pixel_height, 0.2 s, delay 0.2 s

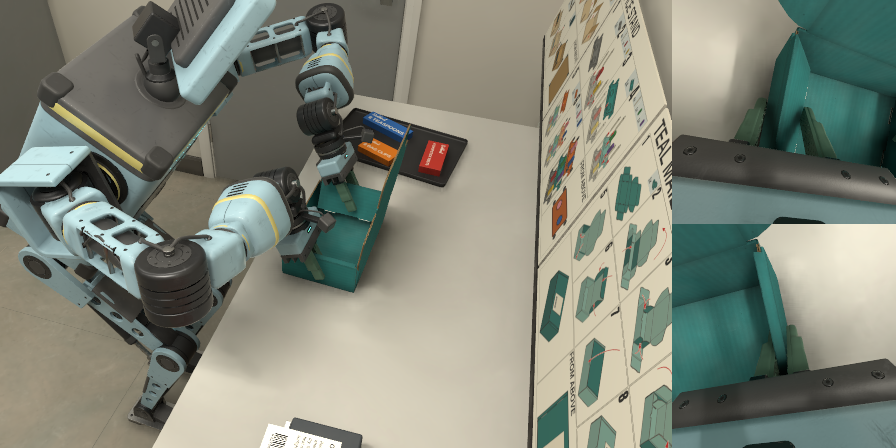R 5 859 786, 41 90 -13, -32 0 -95, 8. L 78 848 993, 42 86 -29, -32 -16 -93, 42. Base. Camera 893, 3 68 73, 100 -4 0

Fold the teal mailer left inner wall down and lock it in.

R319270033502500501497 L354199037526499478482 B500500500
